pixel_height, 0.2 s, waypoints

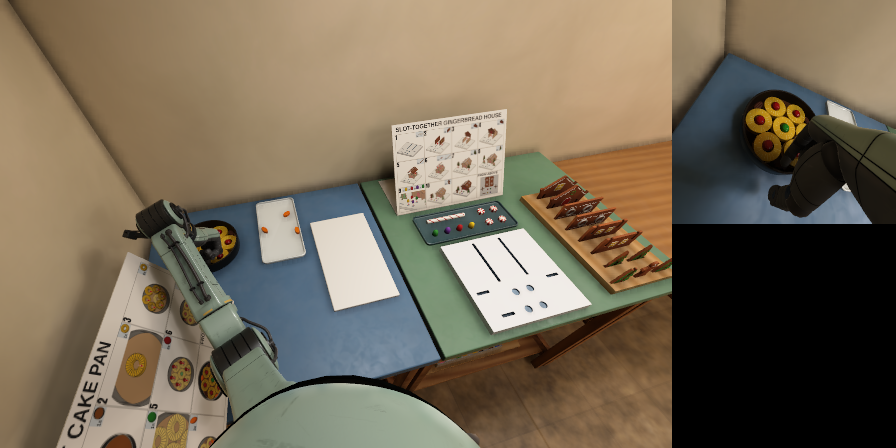R -381 721 487, -4 96 -27, 14 27 95, 19, tips 20 29 148, 20 82 150, 8 53 90, -13 48 80. Base. Camera 767, 0 74 67, 100 0 0

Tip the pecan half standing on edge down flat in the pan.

R202264043500500500501t500500500i500501500m500500500r500500500 B500500500
